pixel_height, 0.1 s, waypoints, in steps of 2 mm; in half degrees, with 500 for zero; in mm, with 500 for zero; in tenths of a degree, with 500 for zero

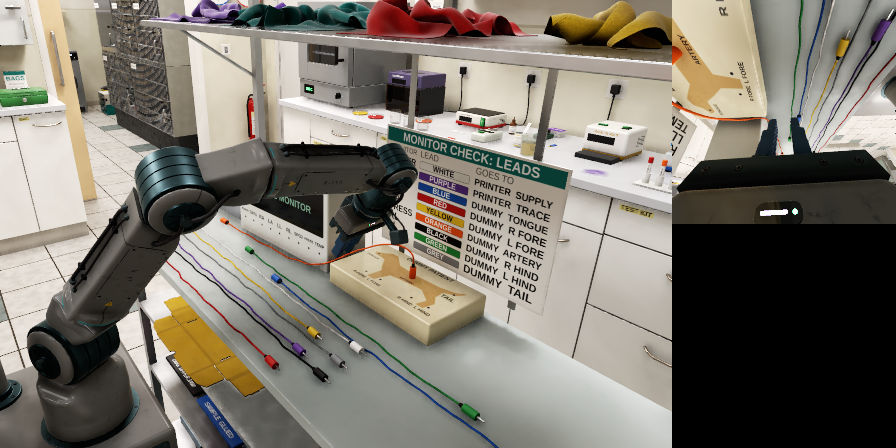R 19 442 891, -35 86 38, -74 0 -68, 19. Base. Camera 1437, 0 40 92, 100 -1 0

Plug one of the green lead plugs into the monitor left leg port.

R324245497493473492500 B500500500
